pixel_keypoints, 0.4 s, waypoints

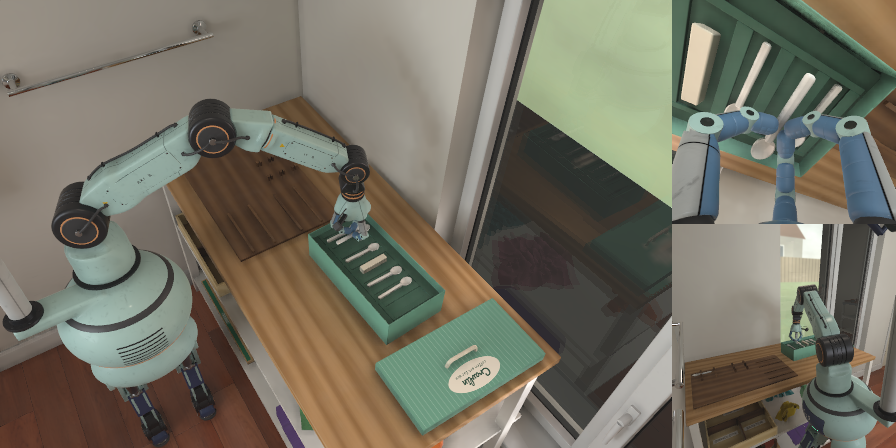R 45 25 1559, 1 67 74, -55 -61 56, 5, tips 0 -15 133, 6 6 133, -6 6 132. Base. Camera 1274, 0 -68 -73

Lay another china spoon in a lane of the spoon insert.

R515468502517515503514510500t500506497i494494494m506494494 B500500500
